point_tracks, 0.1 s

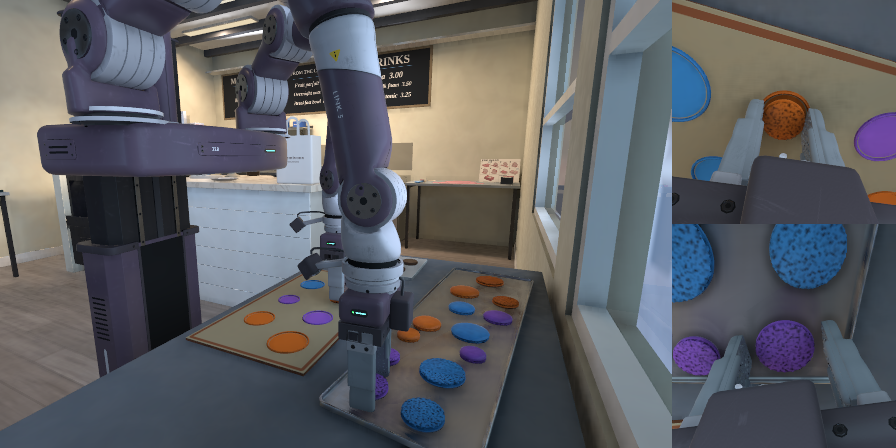R 42 191 431, 1 98 18, -37 17 -92, 60. L 9 134 710, 0 98 19, -37 17 -91, 34. Base. Camera 285, 0 -98 -18
0: (370.5, 285.8, 0.410)
1: (377.9, 362.2, 0.468)
2: (359.5, 400.1, 0.395)
10: (339.4, 231.1, 0.688)
11: (334.6, 294.3, 0.686)
12: (344.1, 285.1, 0.735)
base: (0.000, 0.000, 0.000)

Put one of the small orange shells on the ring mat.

0: (369.9, 285.7, 0.409)
1: (377.6, 361.9, 0.468)
2: (359.2, 400.0, 0.395)
10: (339.3, 231.0, 0.688)
11: (334.7, 294.0, 0.687)
12: (343.9, 285.1, 0.734)
